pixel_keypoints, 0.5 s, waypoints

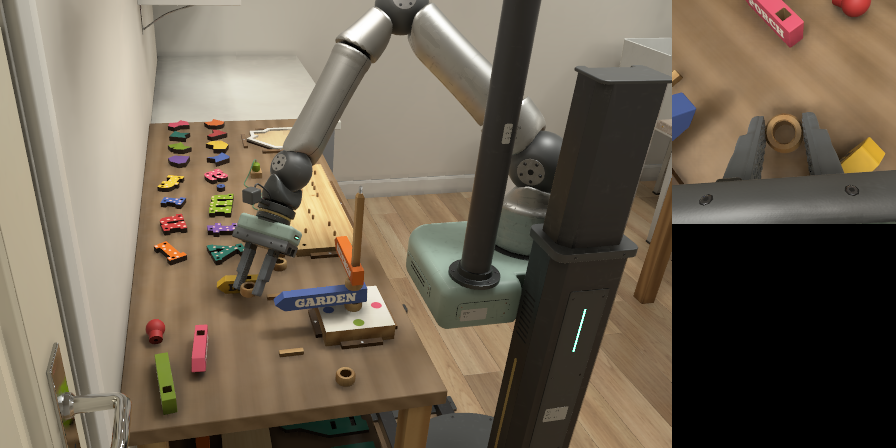R -154 110 1111, -33 93 -15, -89 -25 39, 30. Base. Camera 679, 4 -88 -48

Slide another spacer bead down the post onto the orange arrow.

R460355417465461417441458401
